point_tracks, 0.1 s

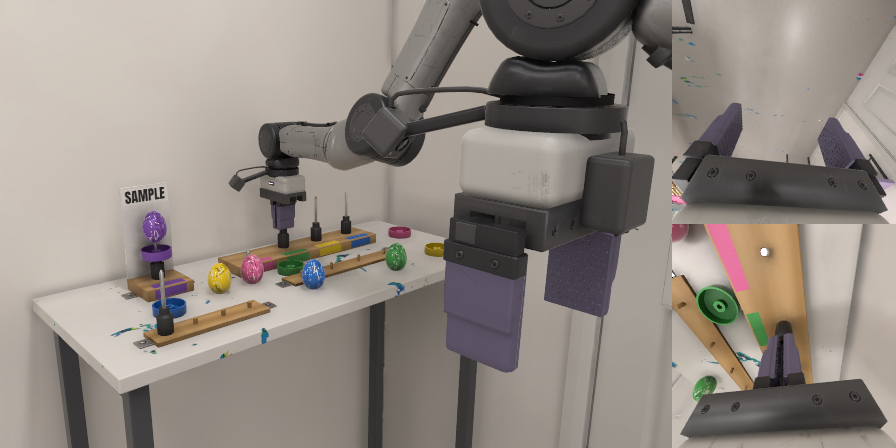R -111 -4 1280, 0 97 25, -65 -19 74, 5. L 113 49 345, -1 97 25, 73 -16 66, 94. Base. Camera 396, 0 -97 -25
0: (281.0, 164.9, 1.250)
1: (285.9, 222.5, 1.271)
2: (279.0, 220.2, 1.289)
10: (554.9, 94.5, 0.315)
11: (579.5, 286.5, 0.383)
12: (475.8, 339.1, 0.308)
base: (0.000, 0.000, 0.000)

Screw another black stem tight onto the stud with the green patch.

0: (280.9, 165.0, 1.248)
1: (287.8, 223.3, 1.264)
2: (277.0, 219.7, 1.294)
10: (555.6, 94.5, 0.315)
11: (580.2, 286.4, 0.383)
12: (476.6, 339.2, 0.307)
